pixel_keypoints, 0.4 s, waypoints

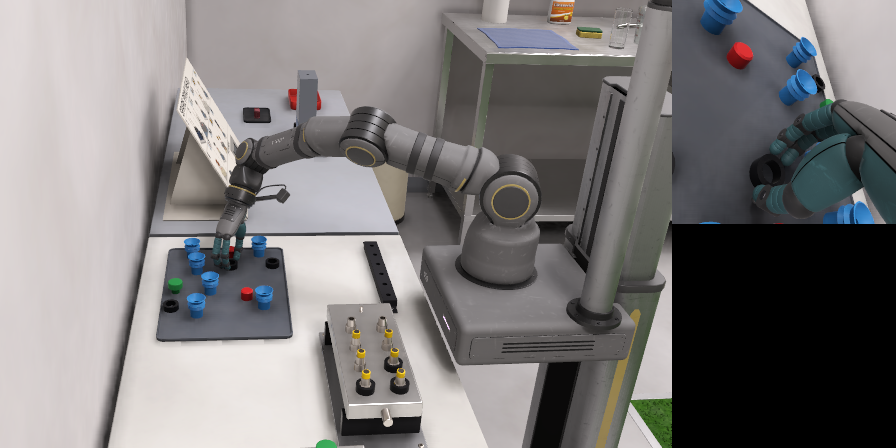R -215 73 1594, -5 89 44, -47 37 -80, 29, tips 13 19 104, 20 60 105, 5 60 105. Base. Camera 812, 5 -89 -45

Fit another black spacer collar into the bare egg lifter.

R394474501398549496390557506t500501500i500497500m500493500 B500500500
